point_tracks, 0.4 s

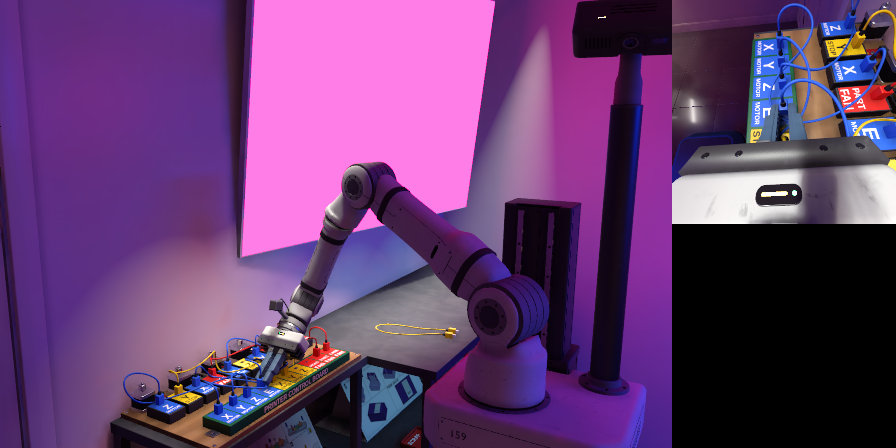R -166 354 1409, -42 73 -54, -85 -10 52, 11. Base. Camera 654, 0 -98 -18
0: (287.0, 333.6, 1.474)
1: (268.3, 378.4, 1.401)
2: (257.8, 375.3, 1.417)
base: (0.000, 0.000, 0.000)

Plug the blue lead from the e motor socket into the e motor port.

0: (286.4, 339.9, 1.475)
1: (266.2, 384.9, 1.406)
2: (259.4, 382.8, 1.417)
